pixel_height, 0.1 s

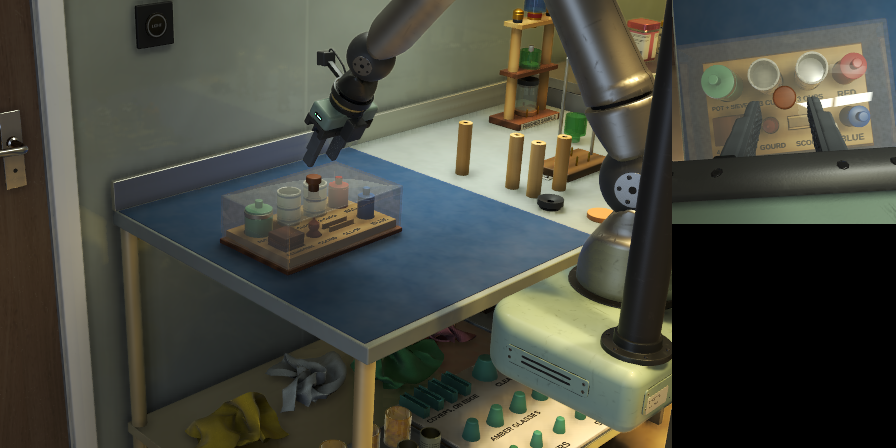R -10 576 1669, -33 87 37, 74 0 67, 42. Camera 738, 1 39 92, 100 -3 0

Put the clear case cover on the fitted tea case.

R327135200500500500500
